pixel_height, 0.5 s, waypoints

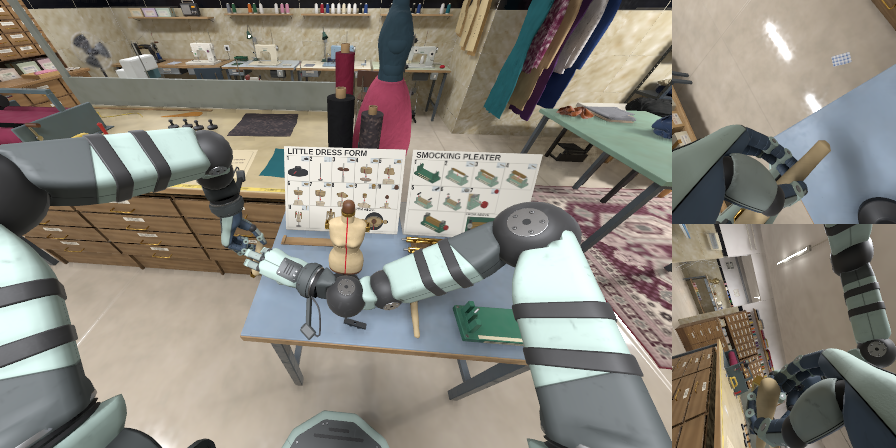R -159 401 282, -61 57 56, -68 -74 2, 40, tips 12 13 104, 20 65 105, 5 66 105, -8 34 55. L -189 422 355, 66 76 1, 71 -62 34, 12, tips 13 -26 104, 19 -50 105, 6 -51 105, -8 -36 47. Base. Head 5 44. Camera 619, 0 70 71, 100 0 0

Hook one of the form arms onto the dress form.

R259264212500500500499t500501500i500499500m500499500r500501501 L258244197500500500488t502483494i500508497m499510495r500500500 B500500500
